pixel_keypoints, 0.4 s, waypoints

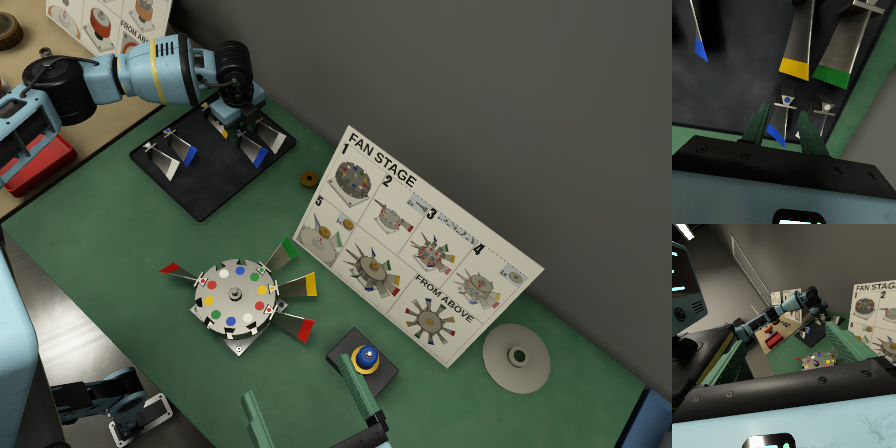R -39 177 538, -44 -79 43, 83 -18 52, 110. L -215 -210 1117, -9 45 89, 69 -61 38, 40. Base. Camera 1828, 9 -45 -89

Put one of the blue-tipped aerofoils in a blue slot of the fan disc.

R513882500 L403323524417363522397383522 B500500500
